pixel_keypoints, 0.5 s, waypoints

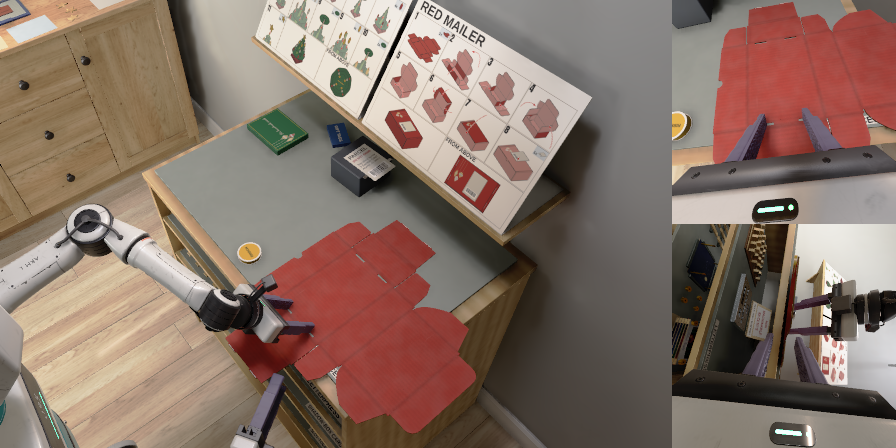R -121 337 1252, 33 -74 59, -1 -63 -78, 40. L -86 203 1331, 50 17 85, 64 59 -49, 67. Base. Camera 1190, -1 -63 -78

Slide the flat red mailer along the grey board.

R418821500443748500440730500 L415646495460671495436630495 B500500500
